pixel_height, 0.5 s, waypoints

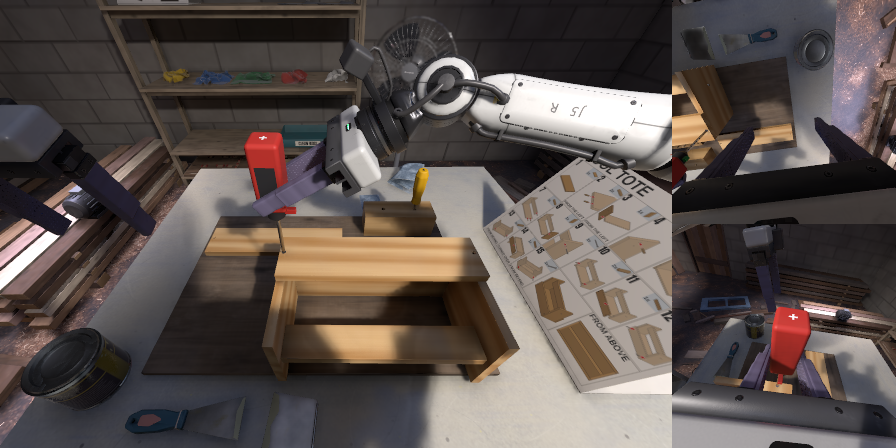R -101 224 305, -85 53 0, -1 -2 100, 42. L -326 239 259, 0 96 26, -100 0 1, 112. Base. Head 0 43. Camera 530, 0 68 73, 100 0 0

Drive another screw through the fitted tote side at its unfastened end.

R268202291499501498490 L101223289500500500500 B500500500 E501500
